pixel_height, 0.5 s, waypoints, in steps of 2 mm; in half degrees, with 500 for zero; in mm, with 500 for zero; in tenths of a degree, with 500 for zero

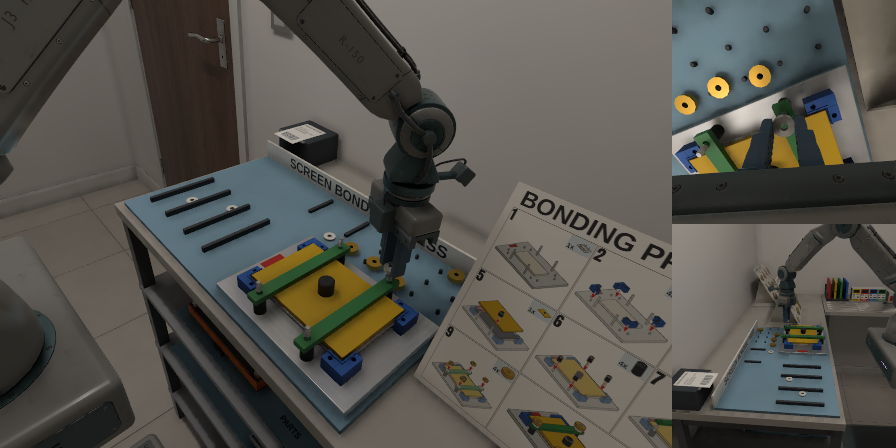R 116 402 477, 0 100 0, 44 0 -90, 21. Base. Camera 1323, 4 58 82, 100 -7 0

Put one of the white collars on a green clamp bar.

R389274448500500500479 B500500500
